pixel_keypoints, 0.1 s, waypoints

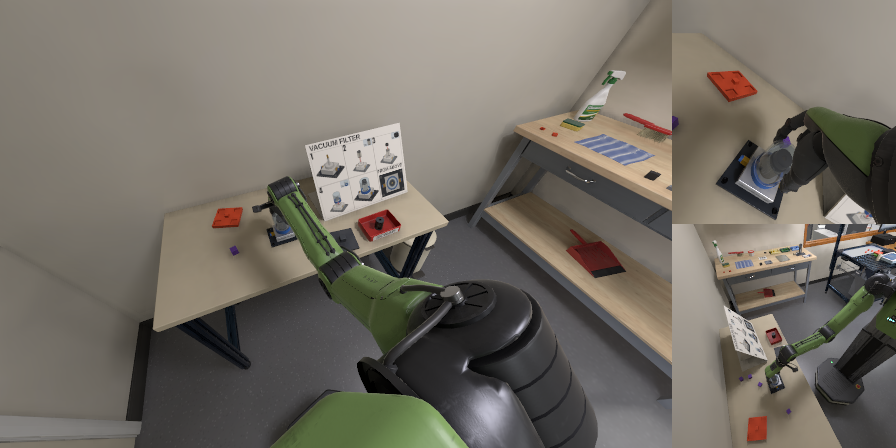R -202 -24 830, 0 67 74, -42 -68 61, 25, tips -2 19 125, 33 73 126, 6 44 70, -10 41 62. Head -38 48. Camera 1544, 0 -67 -74

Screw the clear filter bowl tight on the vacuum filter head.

R437450499445494504442484496t521515496i485485496m500500499r500500500 E501500
